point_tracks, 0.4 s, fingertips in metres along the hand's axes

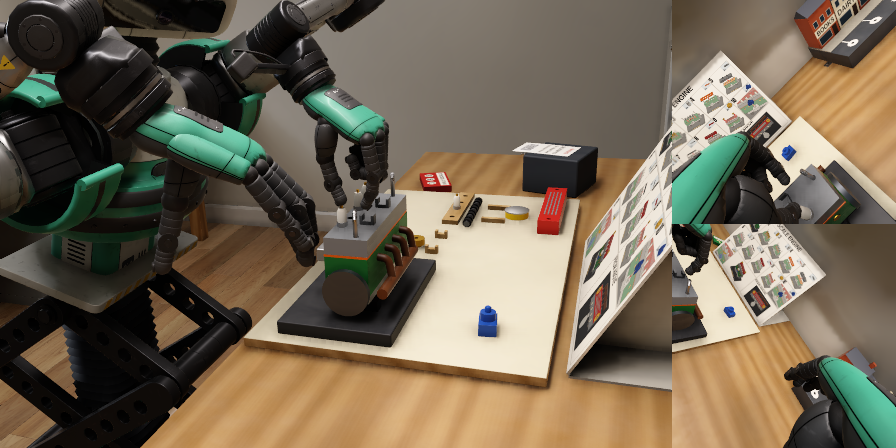R -87 24 628, 6 94 34, 99 -11 13, 96, tips 15 -12 123, 21 106 124, 4 106 125, -13 107 122, -28 104 102. L 21 -33 912, 5 94 34, -86 -13 50, 10, tips 14 -29 124, 15 -65 125, 6 -43 74, -10 -40 66, -22 -39 60. Base. Camera 1256, -6 -94 -34
0: (215.1, 110.7, 0.587)
1: (162.2, 259.2, 0.620)
2: (299.8, 243.2, 0.635)
3 thumb: (0.015, -0.012, 0.123)
4 index: (0.021, 0.106, 0.124)
5 middle: (0.004, 0.106, 0.125)
6 ring: (-0.013, 0.107, 0.122)
7 little: (-0.028, 0.104, 0.102)
10: (347.3, 99.1, 0.871)
11: (341.4, 194.9, 0.919)
12: (362.6, 197.7, 0.905)
13 thumb: (0.014, -0.029, 0.124)
14 index: (0.015, -0.065, 0.125)
15 middle: (0.006, -0.043, 0.074)
16 ring: (-0.010, -0.040, 0.066)
17 little: (-0.022, -0.039, 0.060)
base: (0.000, 0.000, 0.000)

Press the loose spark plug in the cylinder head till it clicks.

0: (216.5, 111.5, 0.586)
1: (163.3, 260.0, 0.620)
2: (301.0, 244.2, 0.635)
10: (348.7, 114.3, 0.877)
11: (342.3, 208.5, 0.926)
12: (364.4, 211.7, 0.910)
13 thumb: (0.015, -0.027, 0.124)
17 little: (-0.021, -0.040, 0.060)
